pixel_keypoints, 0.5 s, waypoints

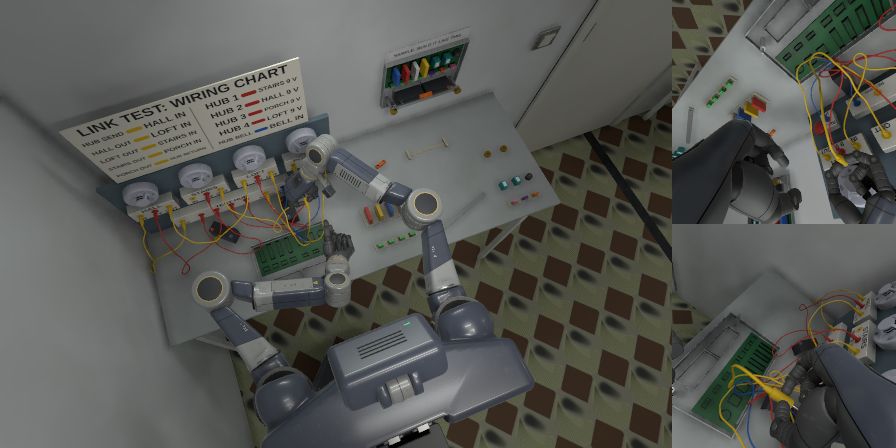R -92 -66 1293, 20 33 92, -91 41 5, 1, tips 17 34 106, 19 55 108, 6 45 63, -10 43 56, -22 42 51. L -21 8 1217, -20 -92 34, -27 -28 -92, 16, tips 15 -25 124, 15 -69 125, 6 -43 74, -10 -40 66, -22 -39 60. Base. Camera 1474, -3 -36 -93

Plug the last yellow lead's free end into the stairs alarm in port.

R458443500471465500467468500t501504498i501494497m500499501r500500500l501499501 L493541548479483539482487539t500500500i499500500m500500500r500500500l500500500 B500500500
